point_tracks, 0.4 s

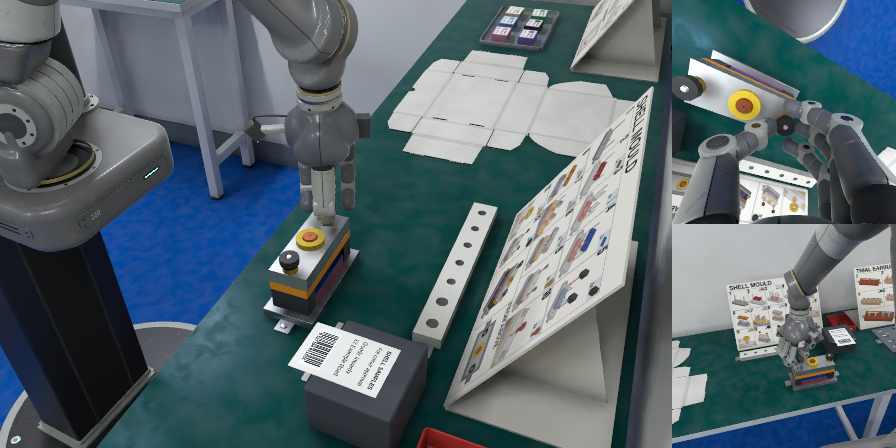R -13 -30 945, 5 73 68, 2 -68 73, 21, tips 0 -21 175, 30 7 174, 0 24 178, -30 9 174. Camera 670, -5 -79 -61
0: (321.5, 135.7, 0.864)
1: (326.1, 211.8, 0.930)
2: (327.0, 193.5, 0.961)
3: (0.000, -0.021, 0.175)
4: (0.030, 0.007, 0.174)
5: (0.000, 0.024, 0.178)
6: (-0.030, 0.009, 0.174)

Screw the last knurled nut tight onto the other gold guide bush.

0: (316.4, 133.6, 0.869)
1: (319.9, 205.9, 0.941)
2: (332.3, 196.9, 0.954)
3: (0.000, -0.003, 0.168)
5: (0.000, 0.004, 0.172)
